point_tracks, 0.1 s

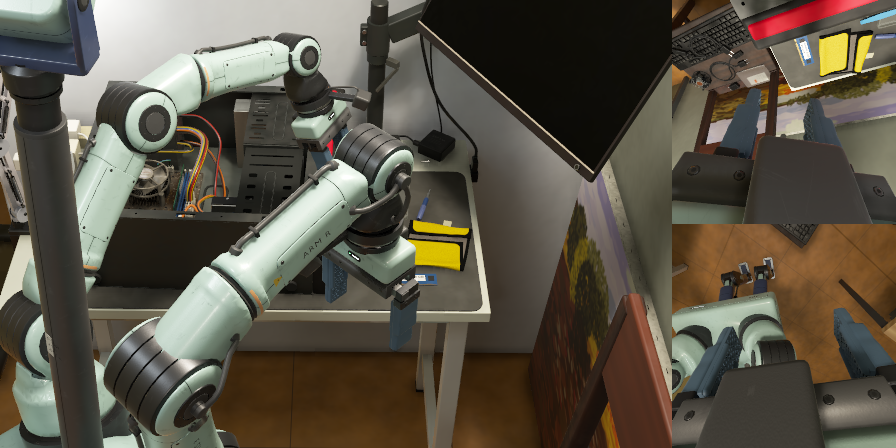R 37 103 1238, -1 74 67, 70 48 -52, 94. L 7 -95 1793, 32 76 56, 51 -64 58, 45. Camera 1411, 1 -74 -67
0: (369.8, 235.7, 1.158)
1: (332.3, 286.2, 1.268)
2: (402.8, 337.3, 1.208)
10: (315.6, 108.2, 1.726)
11: (348.8, 155.2, 1.812)
12: (329.4, 178.6, 1.774)

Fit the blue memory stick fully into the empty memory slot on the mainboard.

0: (369.9, 235.6, 1.158)
1: (332.4, 286.1, 1.268)
2: (402.8, 337.2, 1.208)
10: (352.6, 127.8, 1.754)
11: (381.2, 169.2, 1.847)
12: (376.1, 192.6, 1.804)
